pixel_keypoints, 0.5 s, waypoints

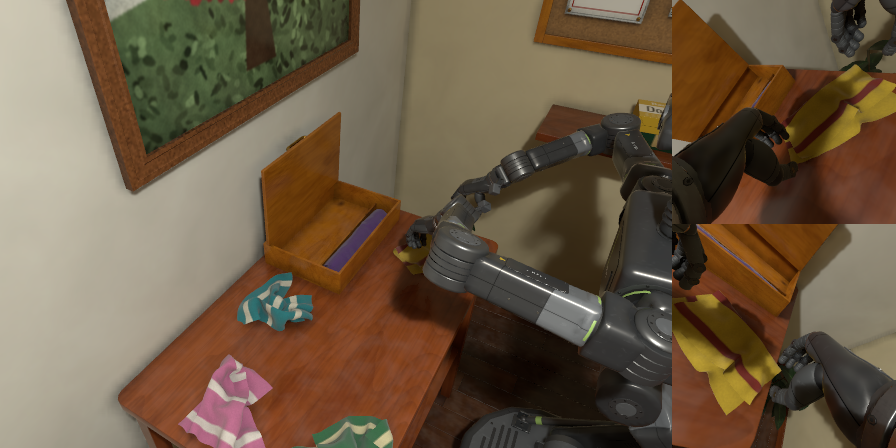R 395 -33 1485, 0 78 62, -81 -37 45, 38, tips 15 20 124, 21 73 125, 4 73 125, -12 74 122, -28 76 109. L 256 67 1359, 0 78 62, 48 55 -68, 37, tips 15 -21 124, 21 -73 125, 4 -73 125, -13 -74 121, -27 -75 110. Camera 982, 0 -78 -62

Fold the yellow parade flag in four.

R633461513635513513618503512t500500501i500500500m500500500r500500500l500500500 L593495547593555542582533547t500500500i500500500m500500500r500500500l500500500
